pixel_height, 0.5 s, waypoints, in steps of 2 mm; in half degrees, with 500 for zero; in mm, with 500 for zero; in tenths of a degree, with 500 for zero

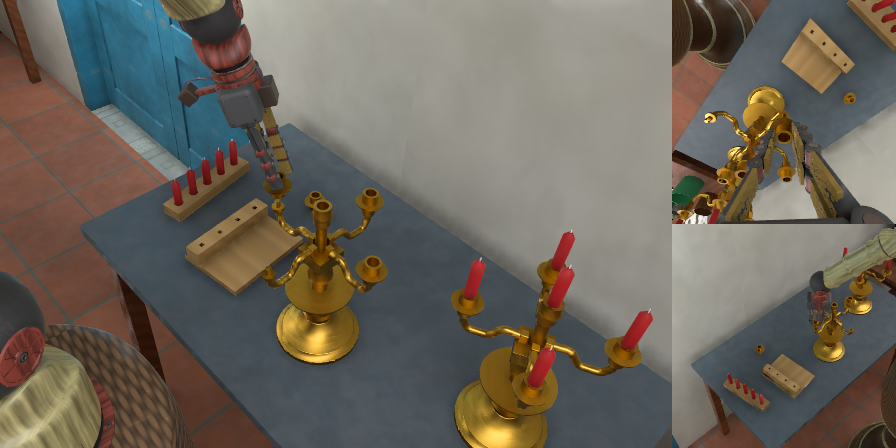R -69 642 781, 29 96 -1, 1 1 100, 26. Base. Camera 1700, 3 70 72, 100 -4 0

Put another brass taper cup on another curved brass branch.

R274173527500500500474 B500500500
